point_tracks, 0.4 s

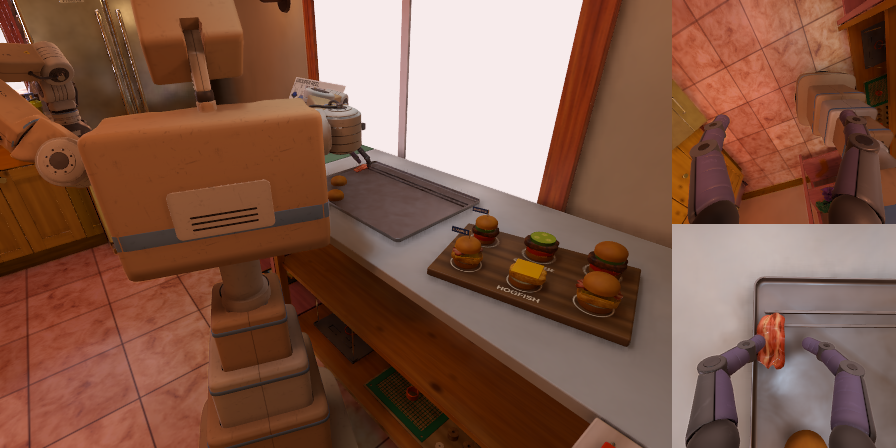R 109 -246 1523, 46 60 66, 57 37 -73, 43, tips 0 -30 146, 0 29 146. L -687 -135 1062, 5 87 48, 97 -17 20, 126, tips 0 75 146, 0 -74 147. Base. Camera 572, -5 -87 -49
0: (349.3, 139.3, 1.444)
1: (357.5, 159.6, 1.546)
2: (367.3, 163.5, 1.500)
3: (0.000, -0.030, 0.146)
4: (0.000, 0.029, 0.146)
10: (71.8, 131.8, 1.004)
11: (116.8, 170.7, 1.077)
12: (59.5, 178.2, 1.048)
13: (0.000, 0.075, 0.146)
14: (0.000, -0.074, 0.147)
base: (0.000, 0.000, 0.000)

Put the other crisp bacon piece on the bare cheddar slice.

0: (348.4, 139.0, 1.449)
1: (356.6, 159.2, 1.551)
2: (366.3, 163.2, 1.505)
4: (0.000, 0.030, 0.146)
10: (71.9, 131.8, 1.004)
11: (116.8, 170.7, 1.077)
12: (59.5, 178.2, 1.048)
